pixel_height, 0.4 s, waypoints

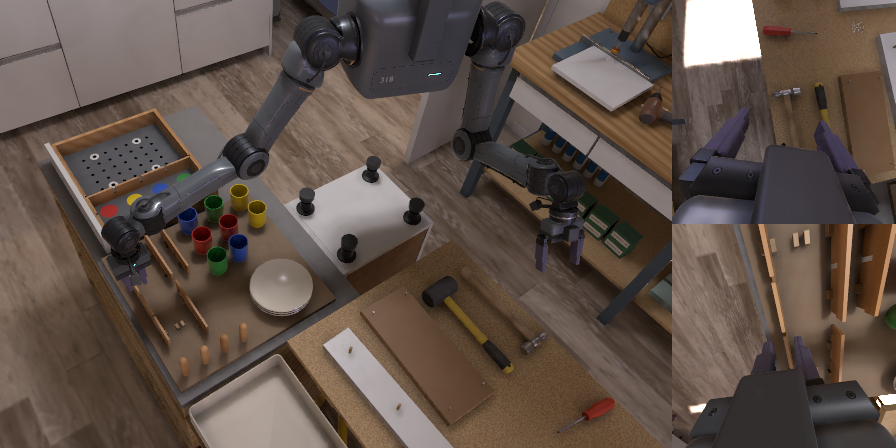R -389 1327 816, 0 100 0, 80 0 60, 30. L 706 1137 833, 15 87 -48, -95 -1 -30, 94. Camera 1443, 9 78 62, 99 -11 0

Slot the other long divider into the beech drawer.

R139293056501500501500 L557261305500500500500
